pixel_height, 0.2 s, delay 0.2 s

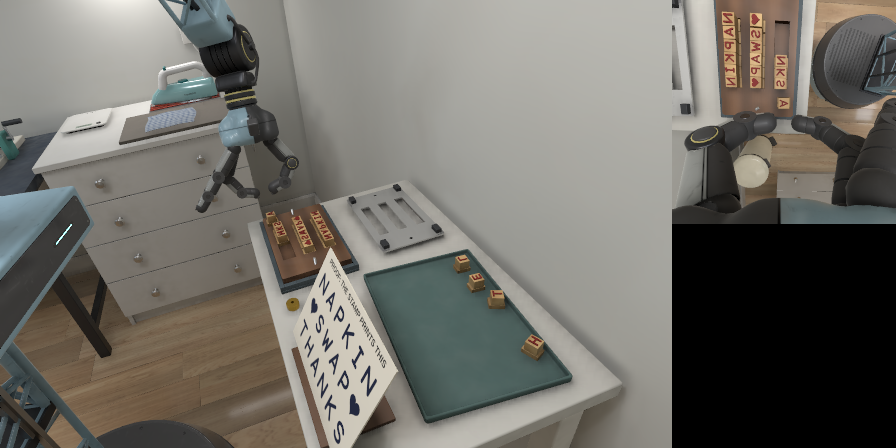R -196 413 732, 9 95 -31, -95 -1 -31, 18, tips 0 -22 158, 30 124 157, 0 19 160, -30 124 158. Base. Camera 502, -7 57 82, 99 12 0

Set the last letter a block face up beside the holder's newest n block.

R267199079534500513501t500500499i500500500m500500500r500501499 B500500500
